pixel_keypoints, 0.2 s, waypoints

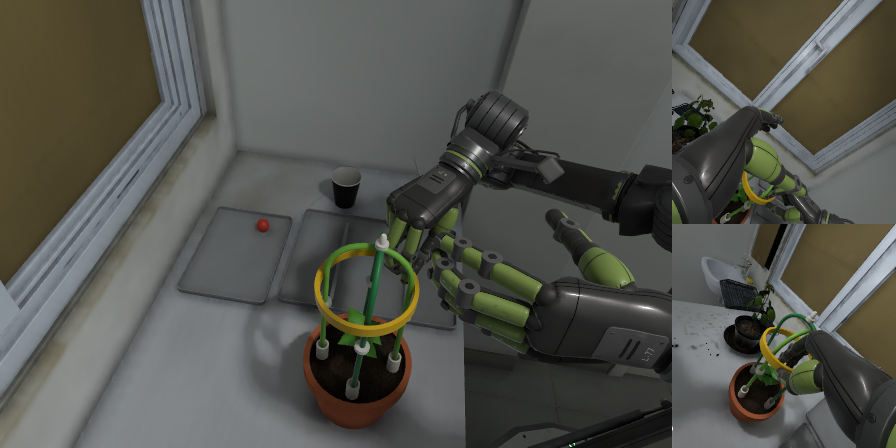R 103 58 654, -19 88 43, -78 14 -61, 1, tips 17 47 121, 23 64 128, 4 62 124, -10 38 59, -21 37 54. L 141 9 410, -40 -57 72, 91 -21 35, 96, tips 15 12 123, 21 -106 124, 4 -106 125, -13 -107 122, -28 -104 102. Base. Camera 781, 4 -72 -69

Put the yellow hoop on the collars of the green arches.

R597461526576577521569580525t499512494i499490498m500492496r500499501l501499501 L783672500718493500609537500 B500500500
